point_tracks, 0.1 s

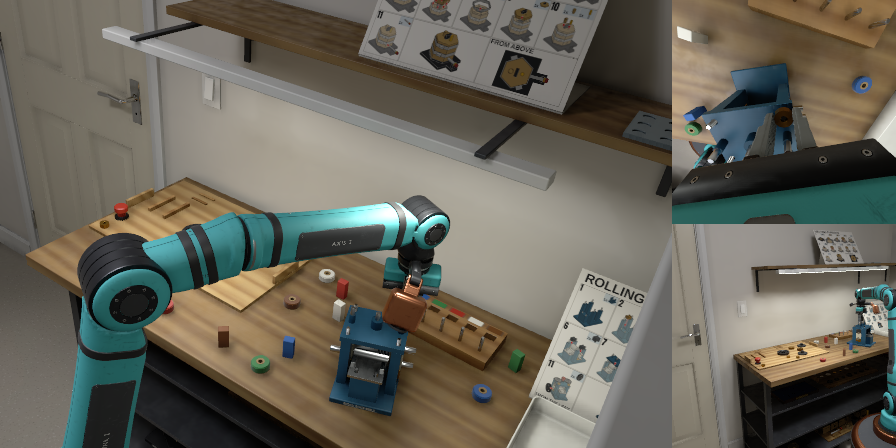R 144 186 1327, -9 84 53, 99 14 -7, 24. Base. Camera 1014, 9 -84 -53
0: (412.7, 265.7, 1.263)
1: (393.5, 310.7, 1.328)
2: (414.6, 314.0, 1.325)
base: (0.000, 0.000, 0.000)

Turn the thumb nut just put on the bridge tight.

0: (412.9, 265.9, 1.264)
1: (390.1, 310.6, 1.328)
2: (418.3, 314.4, 1.326)
